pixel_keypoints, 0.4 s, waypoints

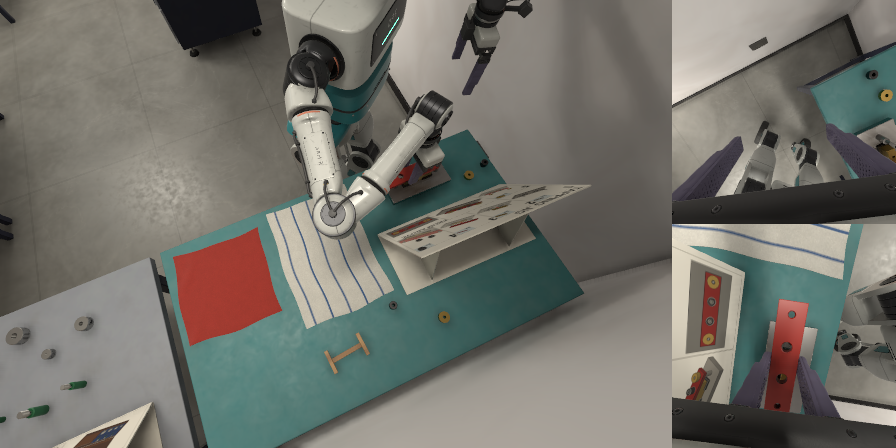R 206 -144 904, 1 35 94, -42 -85 33, 40. L 374 -450 951, 2 35 94, 9 93 -35, 128. Base. Camera 1758, -2 -35 -94

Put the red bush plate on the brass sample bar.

R595370516589418516580397513 L640219500630302500619245500 B500500500
